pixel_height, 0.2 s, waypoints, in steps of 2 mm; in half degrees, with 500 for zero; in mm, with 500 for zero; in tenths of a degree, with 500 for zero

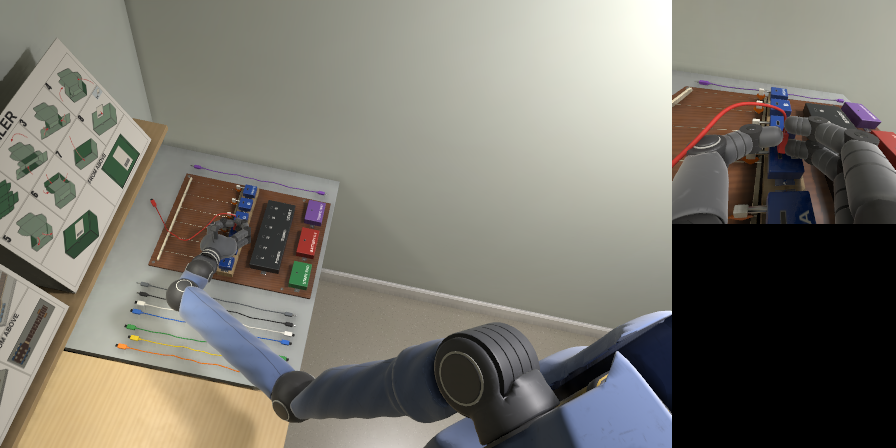R -148 1482 953, 29 34 89, 96 -13 -27, 0, tips 0 -13 160, 15 10 160, -15 11 161. Base. Camera 1557, 10 83 55, 99 -12 0

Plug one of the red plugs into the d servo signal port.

R235223037500500500499t500515489i500488493m500486492 B500500500
